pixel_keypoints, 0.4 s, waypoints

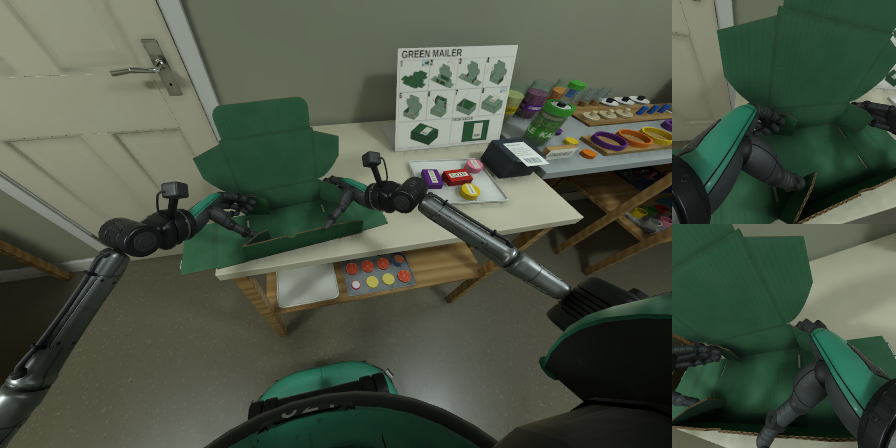R -37 -45 565, -82 47 32, -10 -68 73, 96, tips 16 -36 106, 21 131 106, 4 130 108, -12 131 104, -31 125 83. L -201 -15 531, 69 27 67, 30 74 -60, 84, tips 14 4 124, 21 -97 125, 4 -92 126, -12 -93 122, -27 -95 107. Base. Head -11 45. Camera 477, 3 -61 -79

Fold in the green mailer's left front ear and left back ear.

R525437508486498512483454508t487508505i500497502m500500500r500501500l500500500 L362462505419515496415464511t502510498i501492499m500486499r500491500l499493497 B500500500 E505500
